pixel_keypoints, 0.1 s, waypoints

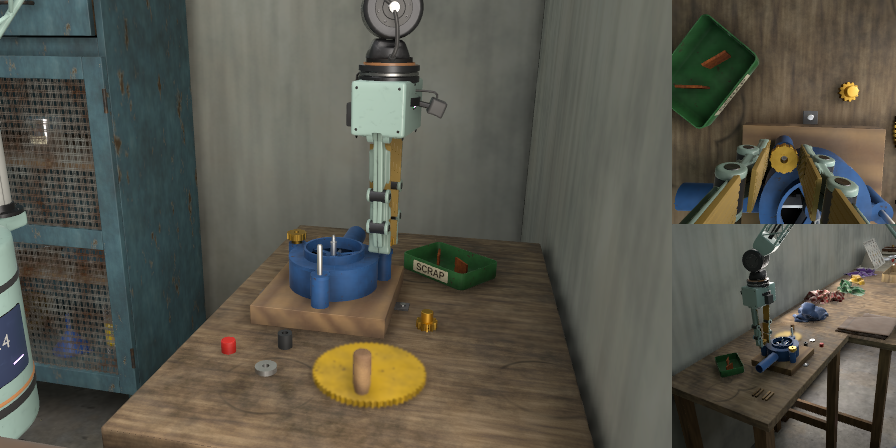R 77 15 961, -1 96 30, -33 28 -90, 36. Base. Camera 407, 1 -95 -30

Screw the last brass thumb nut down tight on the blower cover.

R549401500547504501545520499 B501500500
